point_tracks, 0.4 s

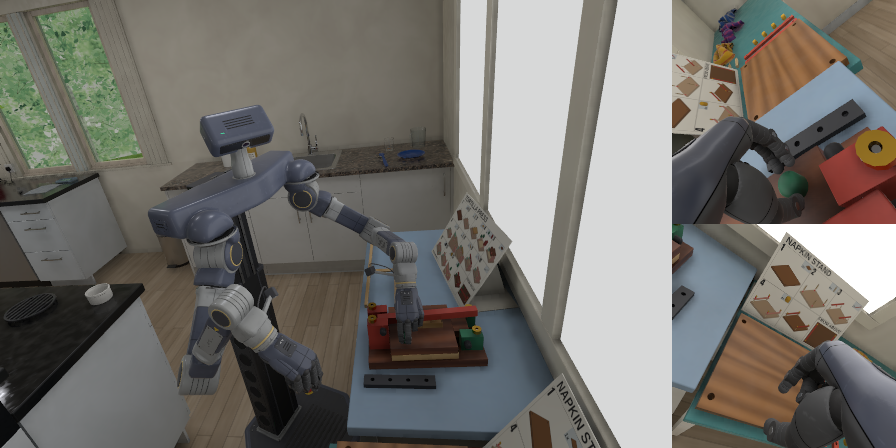R -67 344 801, 13 89 43, 94 3 -34, 18, tips 15 24 125, 16 69 125, 7 44 74, -10 40 66, -22 39 59. L 199 321 1095, 12 89 43, 8 -45 89, 29, tips 16 -24 125, 23 -68 125, 6 -68 125, -10 -42 56, -22 -40 51. Base. Camera 887, -13 -89 -43
0: (293.5, 341.4, 0.749)
1: (295.4, 382.4, 0.808)
2: (311.5, 385.5, 0.795)
3: (0.015, 0.024, 0.125)
4: (0.016, 0.069, 0.125)
5: (0.007, 0.044, 0.074)
6: (-0.010, 0.040, 0.066)
7: (-0.022, 0.039, 0.059)
10: (401.3, 300.0, 1.043)
11: (402.7, 327.2, 1.117)
12: (404.0, 339.1, 1.074)
13: (0.016, -0.024, 0.125)
14: (0.023, -0.068, 0.125)
15: (0.006, -0.068, 0.125)
16: (-0.010, -0.042, 0.056)
17: (-0.022, -0.040, 0.051)
base: (0.000, 0.000, 0.000)

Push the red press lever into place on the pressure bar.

3: (0.015, 0.023, 0.125)
7: (-0.021, 0.039, 0.059)
10: (400.9, 290.6, 1.029)
11: (402.2, 318.8, 1.103)
12: (403.5, 330.4, 1.059)
13: (0.016, -0.025, 0.124)
14: (0.023, -0.069, 0.125)
15: (0.006, -0.069, 0.125)
16: (-0.010, -0.041, 0.062)
17: (-0.021, -0.039, 0.056)
base: (0.000, 0.000, 0.001)
